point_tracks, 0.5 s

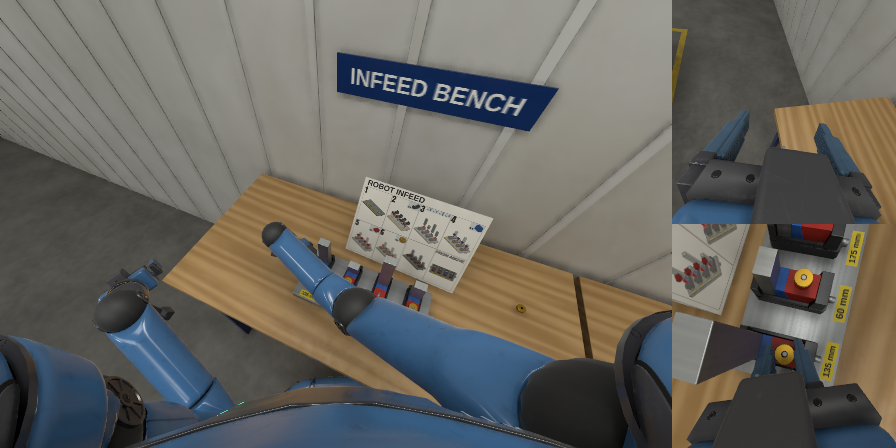R -60 151 846, 50 54 68, -1 79 -62, 29. L -517 137 632, -56 -9 82, 68 -61 40, 94. Base. Camera 851, 0 -61 -79
0: (296.5, 250.8, 0.765)
1: (318.0, 260.5, 0.861)
2: (317.3, 273.2, 0.831)
10: (128.4, 291.2, 0.534)
11: (156.0, 261.4, 0.655)
12: (111.2, 292.4, 0.609)
base: (0.000, 0.000, 0.000)

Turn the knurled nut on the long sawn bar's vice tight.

0: (298.9, 260.4, 0.744)
1: (313.2, 260.6, 0.861)
2: (321.8, 272.4, 0.833)
10: (128.5, 291.1, 0.534)
11: (156.0, 261.4, 0.655)
12: (111.2, 292.3, 0.609)
